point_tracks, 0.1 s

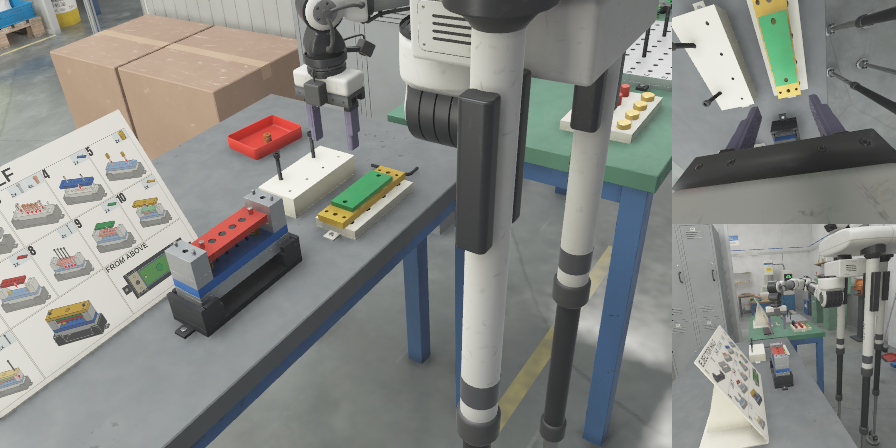R -2 -149 1157, 10 82 56, 79 27 -55, 67. Base. Camera 698, -10 -82 -56
0: (326.1, 69.5, 1.090)
1: (314.1, 131.1, 1.181)
2: (354.2, 141.4, 1.133)
base: (0.000, 0.000, 0.000)

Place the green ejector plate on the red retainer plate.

0: (345.6, 73.5, 1.126)
1: (332.9, 132.9, 1.217)
2: (372.4, 142.9, 1.169)
